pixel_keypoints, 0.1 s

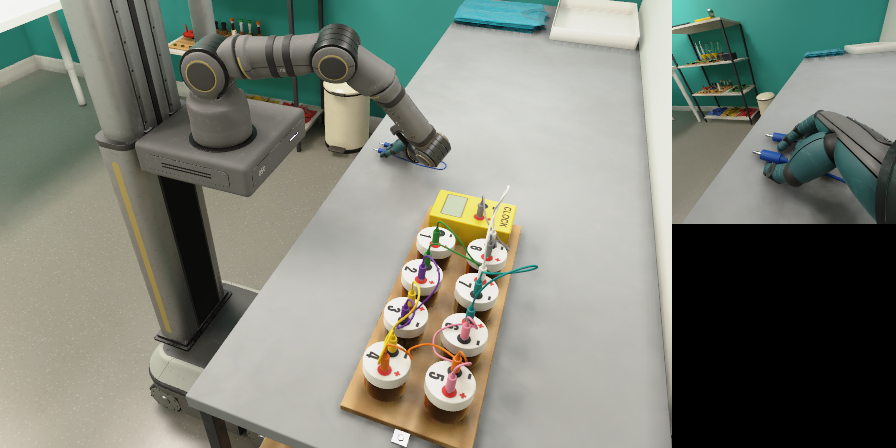R 133 -188 1369, -67 25 70, 49 -56 67, 12, tips 14 22 105, 13 57 105, 6 36 62. Base. Camera 730, -1 -78 -63

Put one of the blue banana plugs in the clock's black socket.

R585367502547395503551389499t498505500i499496500m500500500 B500500500
